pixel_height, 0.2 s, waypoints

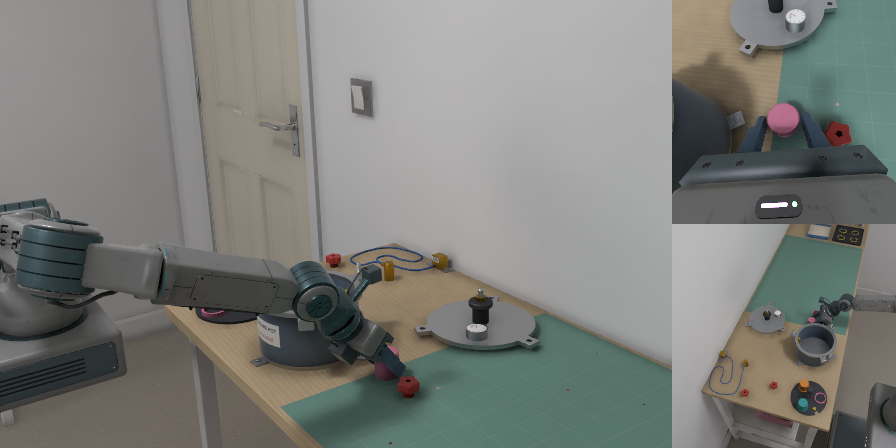R 48 619 1157, 49 77 42, 66 -1 -76, 50. Camera 645, -2 31 95, 100 5 0

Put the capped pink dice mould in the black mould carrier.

R384361027500500500500
